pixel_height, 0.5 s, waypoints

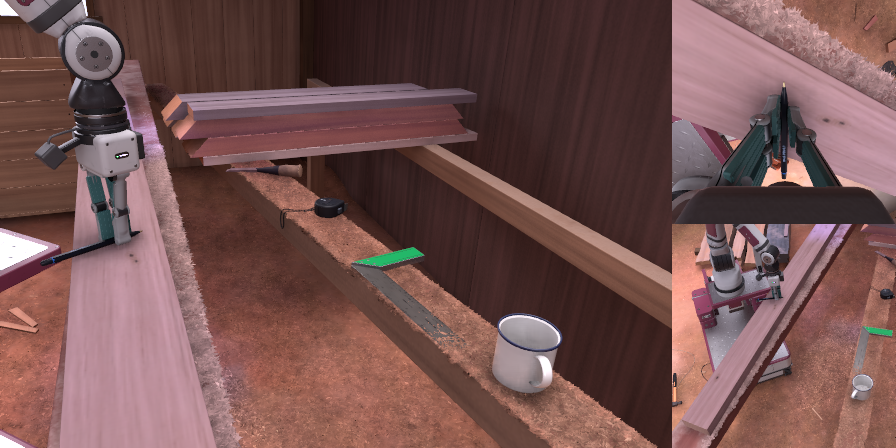R -300 339 700, 0 100 0, 74 0 -67, 8. Camera 532, 1 42 91, 100 -3 0

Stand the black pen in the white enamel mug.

R128198243500500500492
